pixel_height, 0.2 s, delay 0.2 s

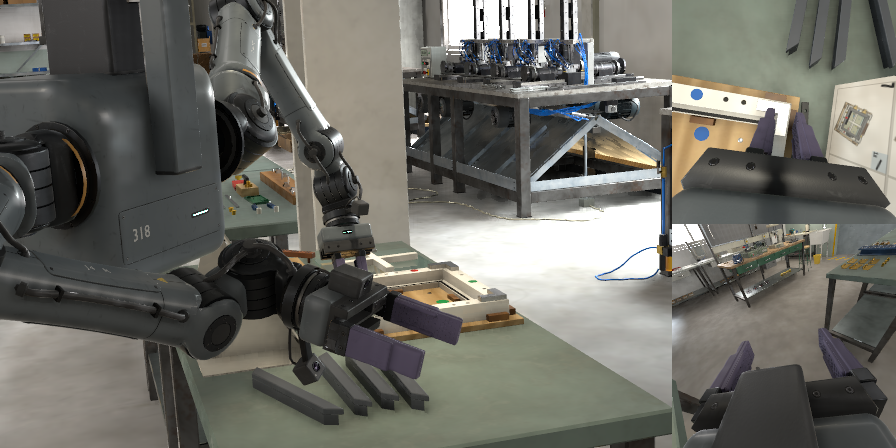R 74 318 946, 86 26 -44, -45 0 -89, 94. L 6 486 1766, 12 87 -48, -97 0 -25, 27. Base. Camera 575, -1 20 98, 100 6 0

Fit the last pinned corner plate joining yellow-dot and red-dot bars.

R429343257 L356291089500501500500 B500500504
